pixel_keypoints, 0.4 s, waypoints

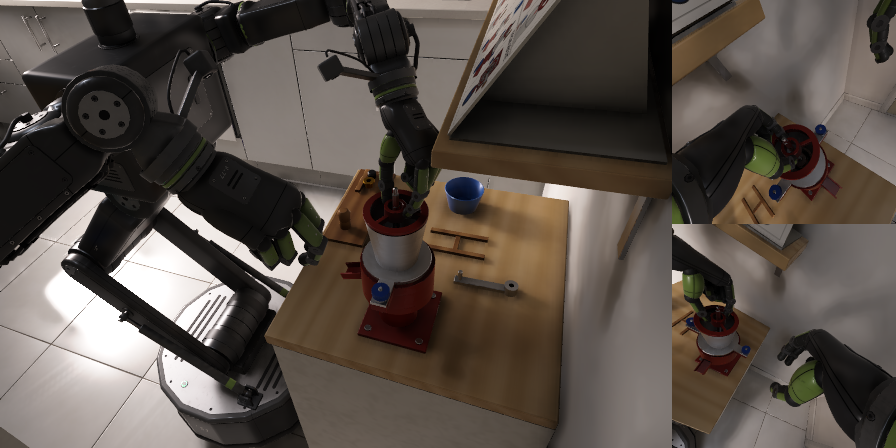R -56 24 518, 16 60 79, 93 18 -33, 36, tips 15 21 124, 24 72 125, 6 72 125, -10 40 66, -22 39 60. L 90 -31 652, -13 83 54, -63 -49 60, 14, tips 16 -26 125, 16 -66 126, 6 -45 63, -10 -43 56, -22 -42 51. Base. Camera 686, -10 -73 -68

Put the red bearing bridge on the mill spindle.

R418422500426523501474538498t500499500i500501500m500500500r500499500l500500500 L581351504552460506571479502t500502500i500498500m500500500r500500499l501501500 B500500500
